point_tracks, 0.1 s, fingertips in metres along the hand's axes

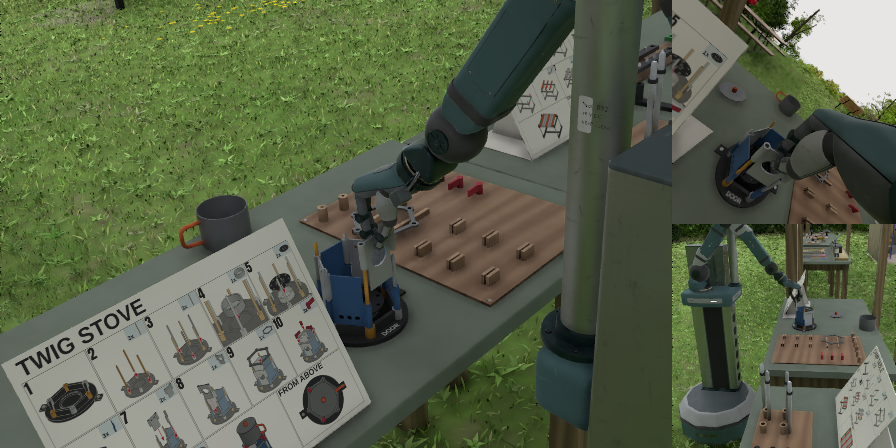R 56 21 1138, -2 84 54, -67 -41 62, 0, tips 15 40 124, 21 52 126, 4 53 124. Base. Camera 737, -10 -87 -49
0: (377.6, 163.9, 1.073)
1: (378.8, 240.8, 1.131)
2: (369.0, 234.9, 1.144)
3 thumb: (0.015, 0.040, 0.124)
4 index: (0.021, 0.052, 0.126)
5 middle: (0.004, 0.053, 0.124)
base: (0.000, 0.000, 0.000)

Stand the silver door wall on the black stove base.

0: (379.4, 170.5, 1.078)
1: (379.7, 246.9, 1.136)
2: (370.0, 240.9, 1.149)
3 thumb: (0.017, 0.051, 0.120)
4 index: (0.020, 0.044, 0.123)
5 middle: (0.004, 0.050, 0.123)
